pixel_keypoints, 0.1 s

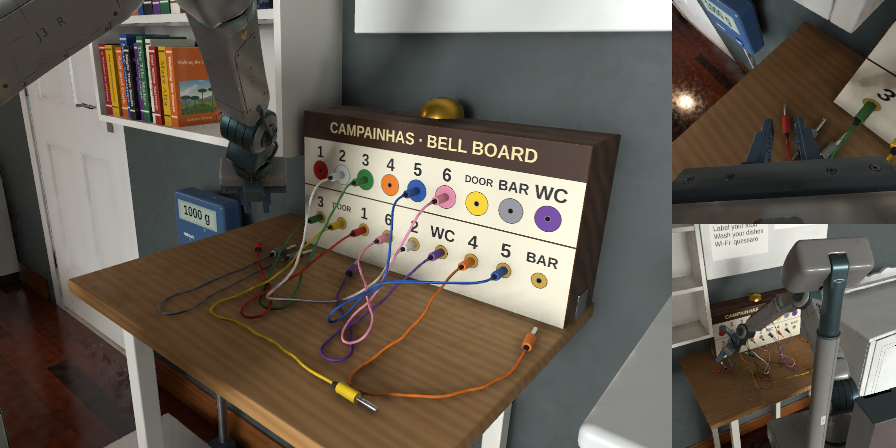R -149 -35 1012, -7 52 85, 100 -1 9, 24. Camera 394, 1 -95 -32

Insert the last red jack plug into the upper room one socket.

R418439518
